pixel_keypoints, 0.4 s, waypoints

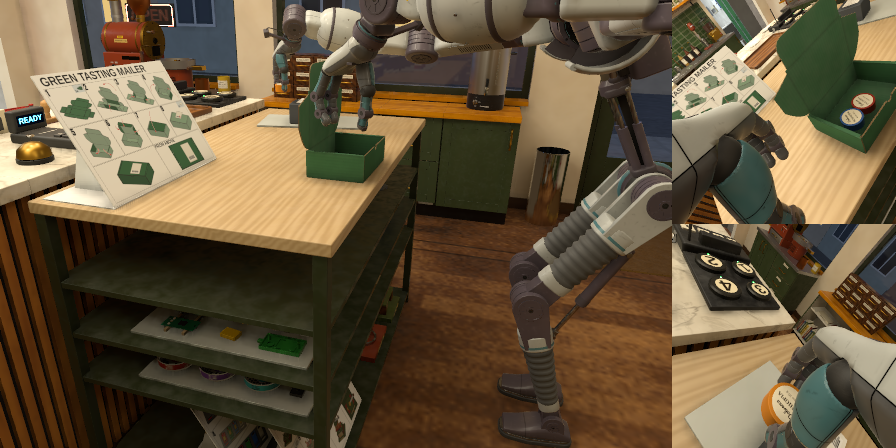R -200 -516 1831, -2 92 40, -32 -38 87, 50, tips 22 22 153, 30 93 155, 6 93 154. L 21 -218 1020, -1 92 39, 74 27 -62, 64, tips 21 -15 153, 30 -100 154, 5 -100 154. Base. Camera 1240, 1 -92 -39

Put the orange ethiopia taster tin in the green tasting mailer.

R473244432478300438469297428t501514498i500491499m500495499 L510250500524345502495337498t500500500m500500500 B500500500
